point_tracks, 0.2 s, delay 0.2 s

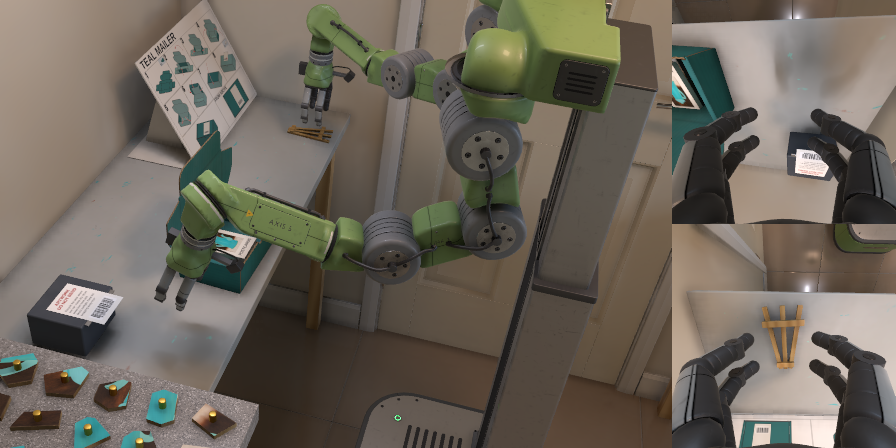R -53 -291 2134, -10 78 61, -21 58 -78, 64, tips 18 -41 147, 18 39 146, -18 39 146, -18 -39 146. L -282 111 1488, -33 60 73, -31 66 -68, 59, tips 19 37 147, 18 -38 147, -18 -37 147, -18 38 146. Base. Camera 1135, 7 -79 -61
0: (318.7, 70.1, 2.061)
1: (318.4, 103.8, 2.167)
2: (310.8, 119.2, 2.102)
3: (0.018, -0.041, 0.147)
4: (0.018, 0.039, 0.146)
5: (-0.018, 0.039, 0.146)
6: (-0.018, -0.039, 0.146)
10: (193.1, 246.1, 1.400)
11: (170.2, 299.8, 1.461)
12: (189.4, 268.8, 1.515)
13: (0.019, 0.037, 0.147)
14: (0.018, -0.038, 0.147)
15: (-0.018, -0.037, 0.147)
16: (-0.018, 0.038, 0.146)
base: (0.000, 0.000, 0.000)

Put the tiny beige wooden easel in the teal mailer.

0: (318.7, 69.4, 2.060)
1: (320.5, 101.1, 2.176)
2: (311.0, 121.4, 2.089)
3: (0.018, -0.053, 0.147)
4: (0.018, 0.053, 0.146)
5: (-0.018, 0.053, 0.146)
6: (-0.018, -0.053, 0.146)
10: (193.0, 246.2, 1.400)
11: (170.2, 300.0, 1.461)
12: (189.5, 268.8, 1.515)
14: (0.018, -0.037, 0.147)
15: (-0.018, -0.038, 0.147)
